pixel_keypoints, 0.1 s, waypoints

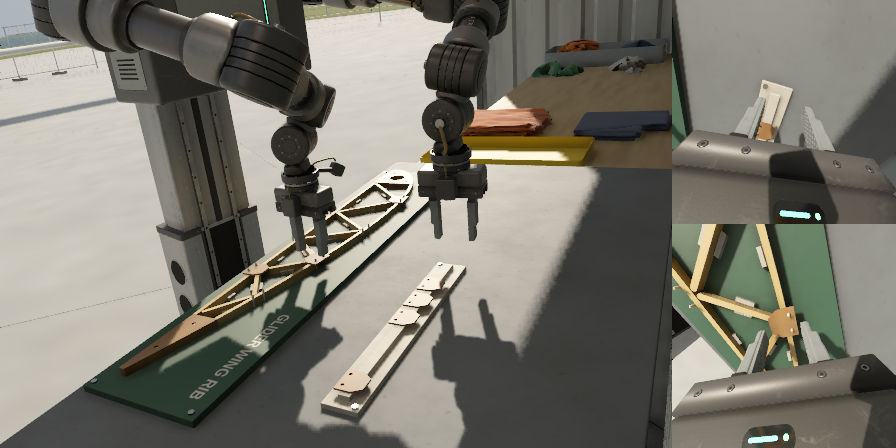R -47 43 1133, 13 92 36, 77 13 -63, 46. L 213 14 1051, 13 92 37, 89 5 -44, 51. Base. Camera 498, -13 -92 -36

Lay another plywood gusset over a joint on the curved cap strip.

R461440490458525491484533491 L606424480630523481590520480 B500500500
